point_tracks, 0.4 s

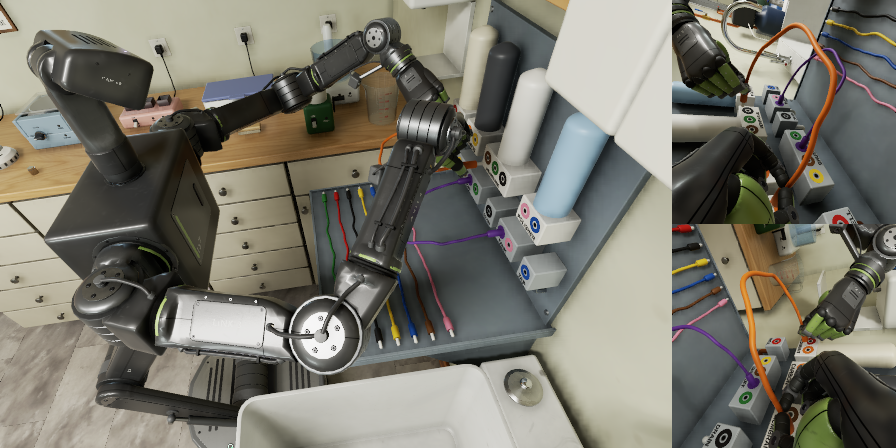R 230 -107 672, 69 45 57, -12 -71 70, 0, tips 18 35 107, 20 51 109, 6 46 63, -11 43 55, -22 42 51. L 227 -228 821, 66 47 59, -11 -71 69, 0, tips 18 -36 107, 19 -51 109, 6 -45 62, -11 -43 55, -22 -42 50. Base. Camera 676, -9 -69 -72
0: (423.9, 126.4, 0.603)
1: (461.4, 168.4, 0.665)
2: (457.5, 162.0, 0.679)
3: (0.018, 0.035, 0.107)
4: (0.020, 0.051, 0.109)
5: (0.006, 0.046, 0.063)
6: (-0.011, 0.043, 0.055)
7: (-0.022, 0.042, 0.051)
10: (406.5, 85.8, 0.751)
11: (434.1, 120.1, 0.828)
12: (436.8, 124.7, 0.814)
13: (0.018, -0.036, 0.107)
14: (0.019, -0.051, 0.109)
15: (0.006, -0.045, 0.062)
16: (-0.011, -0.043, 0.055)
17: (-0.022, -0.042, 0.050)
base: (0.000, 0.000, 0.000)

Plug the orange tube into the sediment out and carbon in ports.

0: (424.0, 126.5, 0.603)
1: (461.4, 168.6, 0.665)
2: (457.4, 162.0, 0.679)
3: (0.019, 0.045, 0.101)
4: (0.021, 0.041, 0.101)
6: (-0.011, 0.044, 0.055)
10: (414.0, 84.3, 0.749)
11: (441.2, 118.6, 0.826)
12: (444.0, 123.2, 0.812)
13: (0.019, -0.046, 0.102)
14: (0.021, -0.041, 0.101)
17: (-0.022, -0.042, 0.051)
